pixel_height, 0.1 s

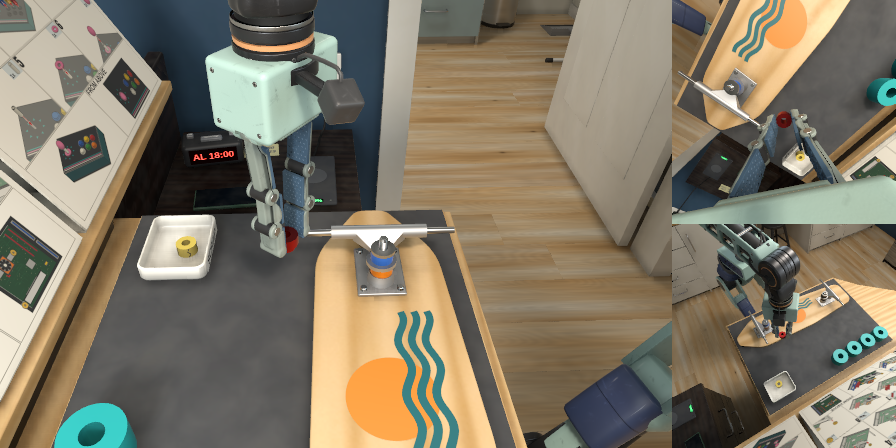R -50 336 402, -1 100 0, -56 -1 -83, 25. Base. Camera 466, 0 64 77, 100 0 0

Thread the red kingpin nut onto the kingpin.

R333211136499462499493
